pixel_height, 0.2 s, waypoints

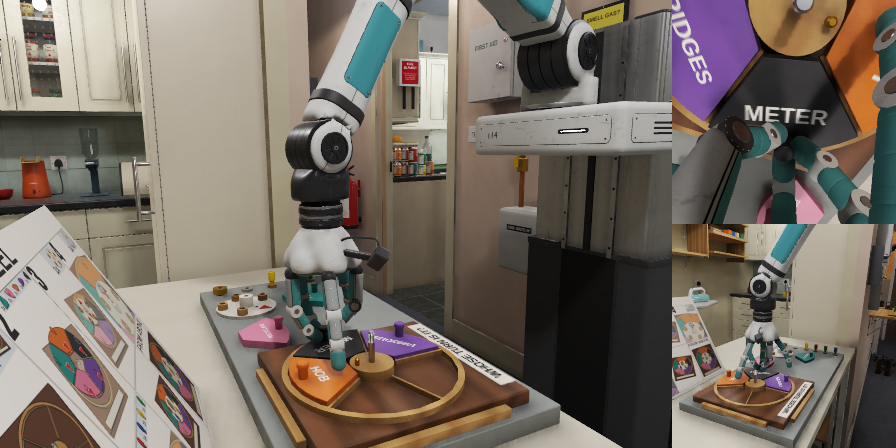R -22 250 604, 0 100 0, -99 0 12, 7, tips 0 -10 146, 93 -31 144, 7 10 146, -8 10 146, -89 -29 145. Base. Camera 319, 0 16 99, 100 3 0

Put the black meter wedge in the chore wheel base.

R324330068500500500493t500506497i500500500m497495497r504495497l500500500 B500500500
